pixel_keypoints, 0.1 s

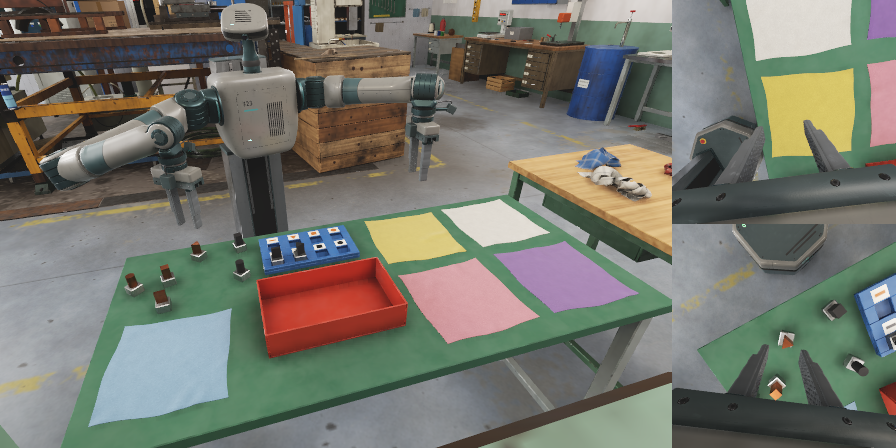R -420 -6 1063, 2 86 51, 94 16 -31, 49. L 258 -163 1177, 2 86 51, 27 48 -83, 63. Base. Camera 653, -3 -86 -51

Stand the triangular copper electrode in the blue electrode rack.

R347451509348503510366510508 L583366500
